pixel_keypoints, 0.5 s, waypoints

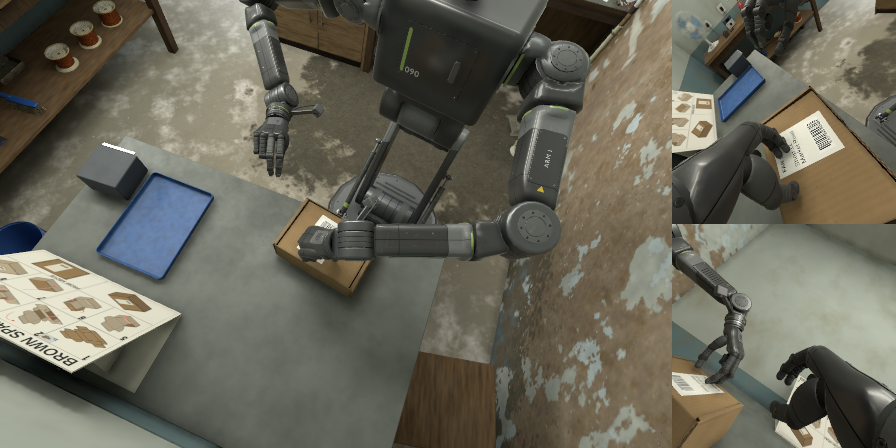R -145 -129 853, -7 99 10, 0 10 -100, 30, tips 15 24 124, 24 69 125, 6 70 125, -10 40 66, -21 39 60. L -29 69 849, 9 47 88, 86 40 -30, 42, tips 14 -18 124, 23 -76 125, 6 -76 125, -10 -40 66, -21 -39 60. Base. Camera 900, 4 -41 -91

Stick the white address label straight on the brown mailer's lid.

R443346500442420496438420504t500501500i500500500m500500500r500499499l500500500 L481506482501550482476531486t500500500i501499500m500495502r500500500l500500500 B500500500
